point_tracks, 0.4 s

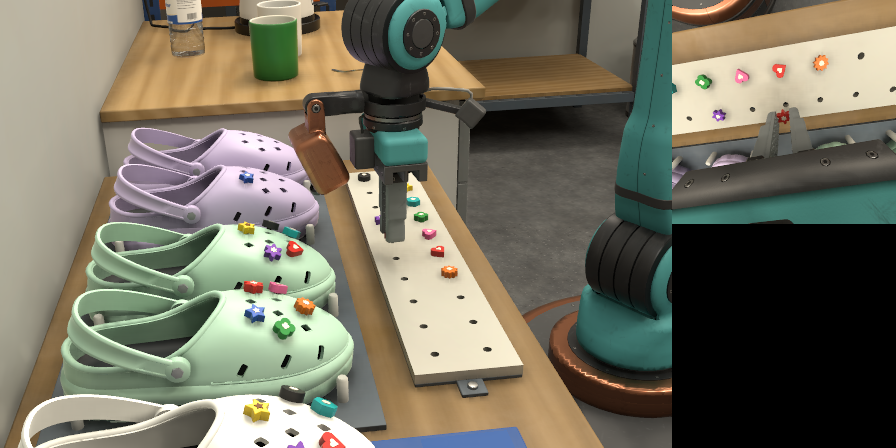R 64 3 952, 2 91 40, 19 39 -90, 15. Camera 446, -3 -91 -41
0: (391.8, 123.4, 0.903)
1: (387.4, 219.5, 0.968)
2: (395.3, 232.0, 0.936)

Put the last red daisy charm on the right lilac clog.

0: (333.3, 52.0, 0.942)
1: (322.7, 154.9, 0.986)
2: (329.8, 158.8, 0.968)
